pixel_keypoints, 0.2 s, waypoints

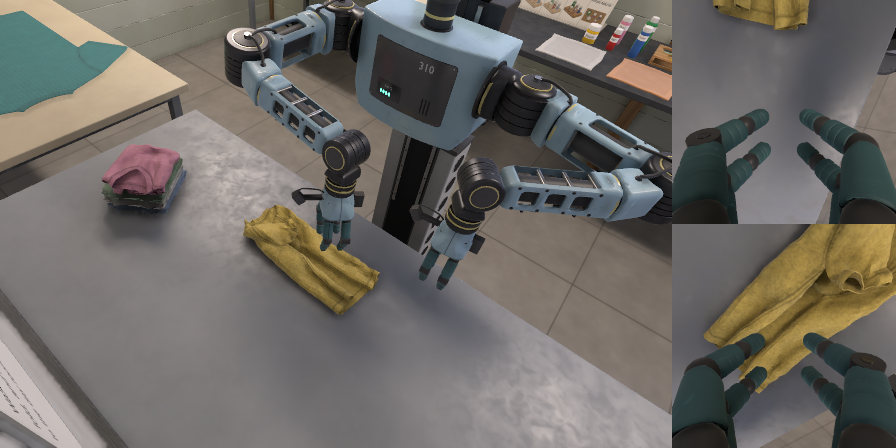R -13 28 901, -14 72 68, -17 -70 70, 34, tips 18 -25 131, 19 25 131, -19 25 131, -19 -25 131. L 198 95 815, -15 72 68, 51 -53 68, 27, tips 19 22 131, 19 -21 131, -19 -21 131, -19 21 131. Base. Camera 787, 9 -67 -74

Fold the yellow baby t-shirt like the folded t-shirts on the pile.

R507468490504542497496518489t500500500i500500500m500500500r500500500 L633509492615561497606585492t500501500i500500500m500499500r500501499 B500500500
